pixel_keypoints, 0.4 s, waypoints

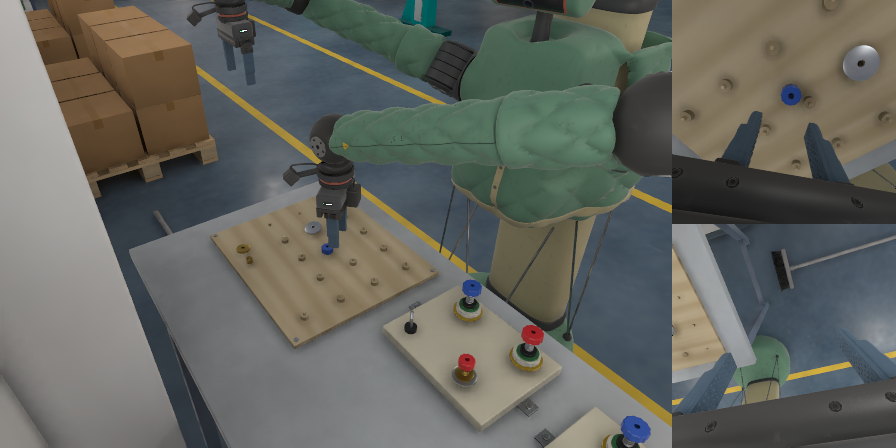R -227 -361 1196, 3 81 59, -51 -49 70, 110. L 3 19 1009, 3 81 58, 26 -57 78, 47. Camera 1497, -3 -81 -59

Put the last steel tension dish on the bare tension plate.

R397194500415284500394261500 L476413572473474565485498570
